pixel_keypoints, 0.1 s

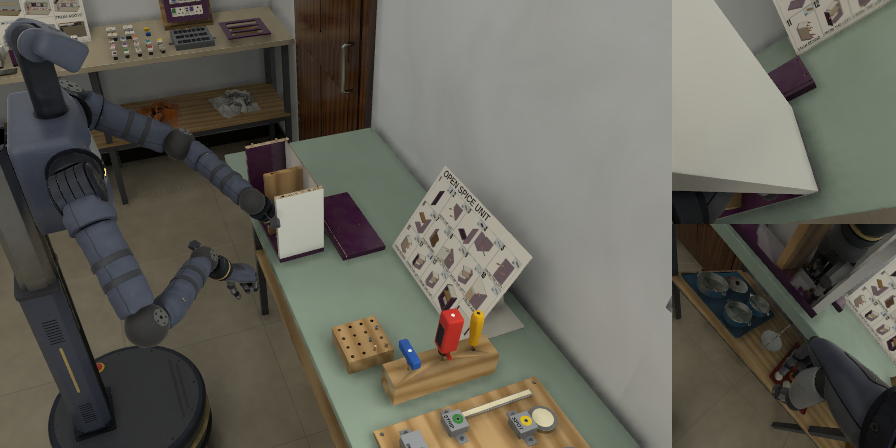R -269 200 1775, 2 79 62, 79 -39 47, 8, tips 15 31 124, 15 63 125, 6 44 74, -10 41 66, -22 39 60. L -127 74 1845, 5 84 54, -86 32 -41, 0, tips 18 -35 106, 19 -54 107, 7 -44 71, -10 -40 63, -21 -40 57. Base. Camera 2086, 1 -78 -63

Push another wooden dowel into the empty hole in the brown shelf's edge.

R403555500402605499412597501t500501500i500500500m500500500l500500500 L454483498t500498500i500501499m500500498r500500498l500500498 B500500500
